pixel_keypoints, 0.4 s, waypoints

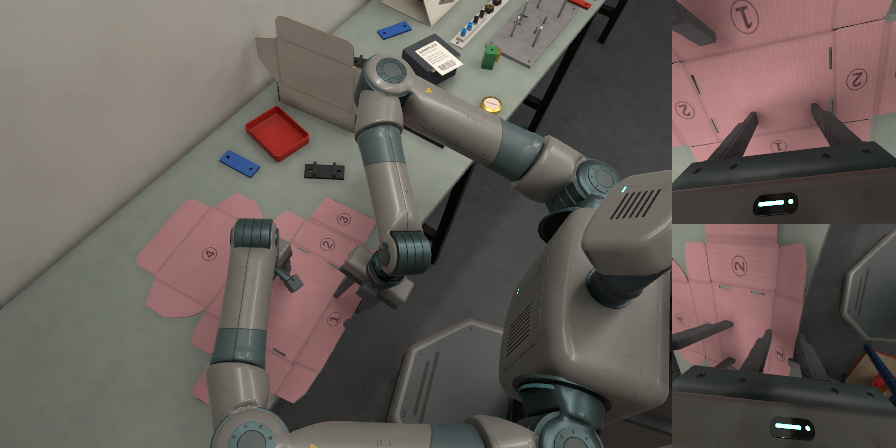R 30 157 1050, -32 42 85, 81 58 2, 45. L -140 158 1079, -1 51 86, -52 73 -44, 100. Base. Camera 1825, 1 -51 -86

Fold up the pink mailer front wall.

R510548507490589501508605492 L429575507418645505452576507 B500500500
